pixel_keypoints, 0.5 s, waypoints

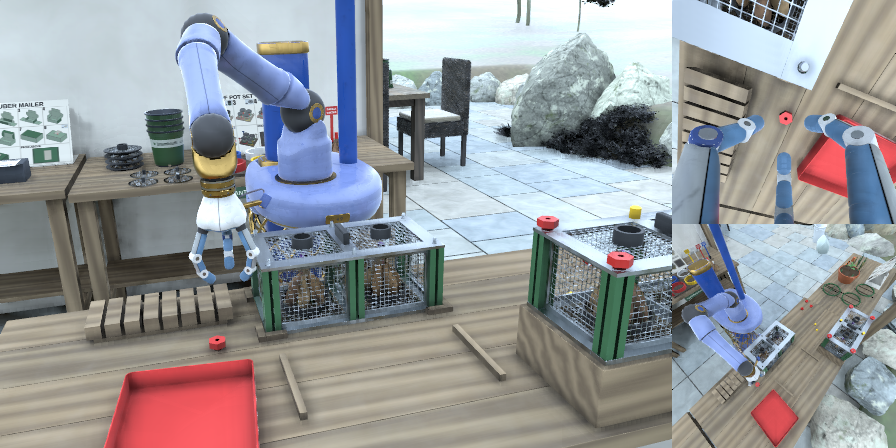R -199 85 1103, 4 94 35, 10 34 -93, 53, tips 0 -34 147, 30 18 147, -30 17 147. Base. Camera 584, -3 -94 -33

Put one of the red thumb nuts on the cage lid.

R374558511369636501391656517t500500500i500500500m500500500
